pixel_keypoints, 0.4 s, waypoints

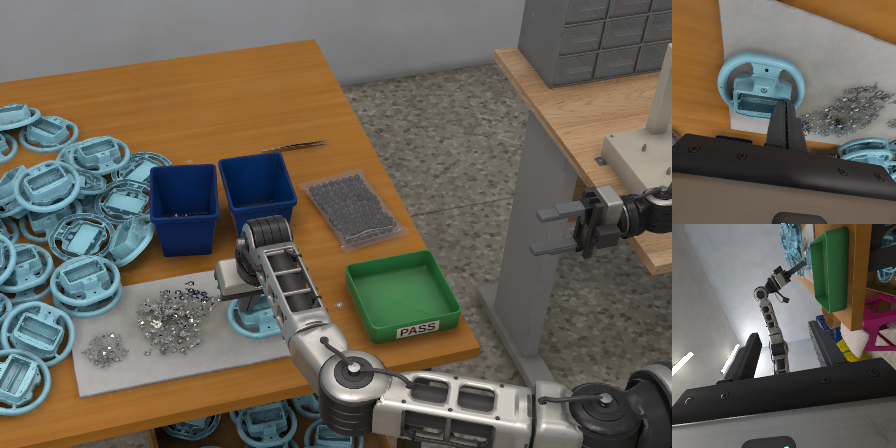R 324 14 1760, -96 17 -24, -3 74 67, 60. L -140 123 1747, -21 49 85, -94 15 -32, 1. Camera 1304, 3 -75 -66

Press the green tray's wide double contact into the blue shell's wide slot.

R771492500 L418563499405617500414613499
